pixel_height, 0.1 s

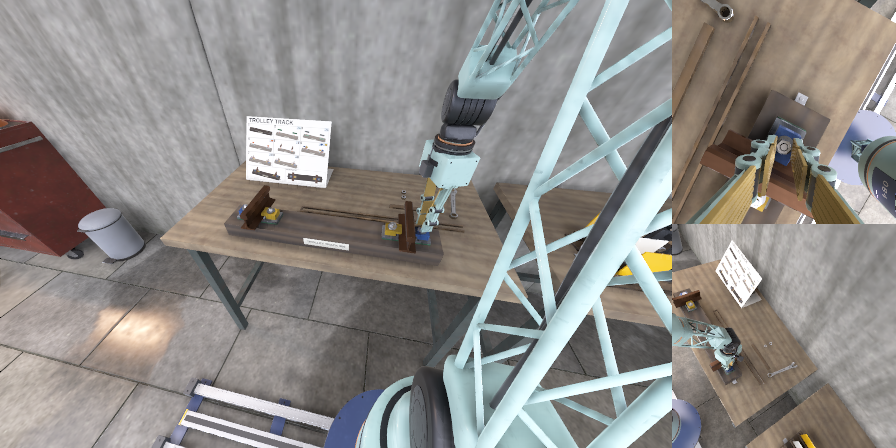R 281 464 531, 0 100 0, 14 0 -99, 23. Base. Head -20 42. Camera 597, 0 67 75, 100 0 0

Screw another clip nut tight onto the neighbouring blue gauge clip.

R424221130500468500500 B500500500
